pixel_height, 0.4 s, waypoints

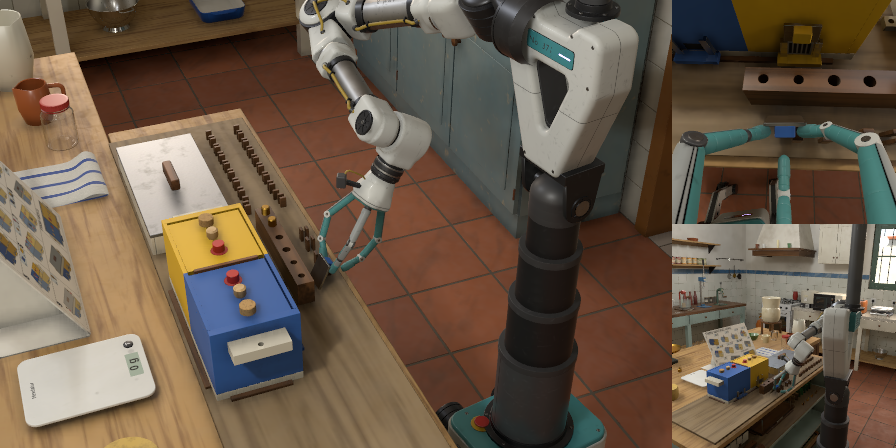R -24 1163 1526, -47 86 -19, 7 25 97, 37, tips 0 -25 199, 21 13 200, -21 12 199. Base. Camera 1212, -1 57 82, 100 2 0

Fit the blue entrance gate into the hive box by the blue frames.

R333262049500500500490t500506501i494496500m508495499 B500500500
